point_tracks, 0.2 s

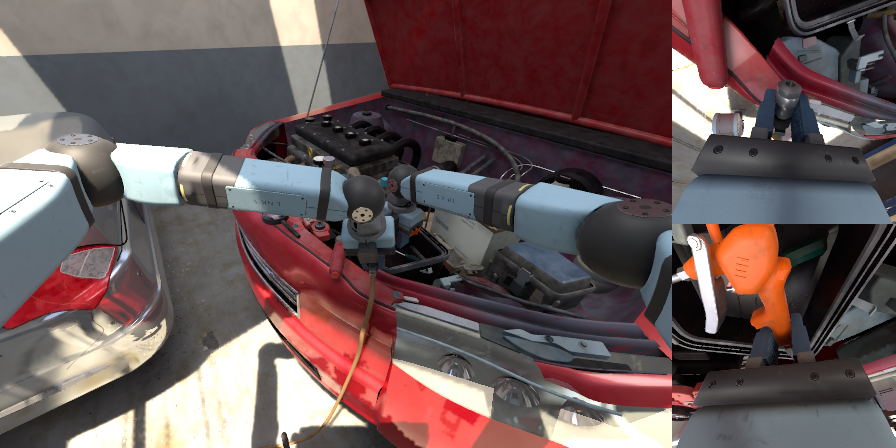R 169 41 753, 6 82 57, 66 40 -64, 19. L 77 72 579, 21 65 73, 97 -5 -23, 22. Camera 572, 0 -81 -58
0: (401.1, 199.7, 0.685)
1: (391.8, 235.1, 0.766)
2: (403.4, 241.3, 0.741)
10: (364.8, 219.6, 0.492)
11: (382.4, 257.5, 0.575)
12: (362.1, 257.9, 0.584)

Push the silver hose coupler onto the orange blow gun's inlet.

0: (407.3, 187.3, 0.655)
1: (395.0, 225.6, 0.733)
2: (401.4, 229.2, 0.722)
10: (357.6, 213.6, 0.491)
11: (379.6, 253.4, 0.567)
12: (370.0, 254.4, 0.574)
